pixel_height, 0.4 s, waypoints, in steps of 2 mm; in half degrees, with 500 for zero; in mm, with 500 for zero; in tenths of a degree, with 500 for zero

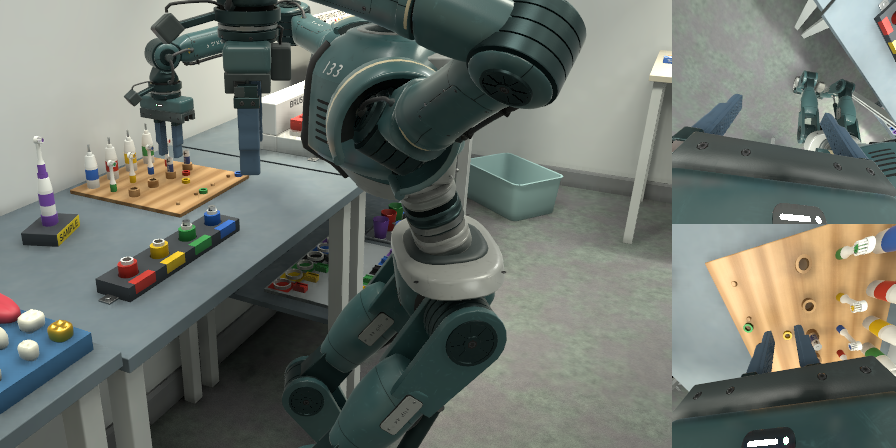R -357 483 1486, 0 100 0, -90 0 43, 29. L -92 243 767, 0 100 0, -8 0 100, 110. Base. Camera 1381, 1 40 92, 100 -1 0

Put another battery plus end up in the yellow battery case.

R168146443501500500500 L251145569 B500500500
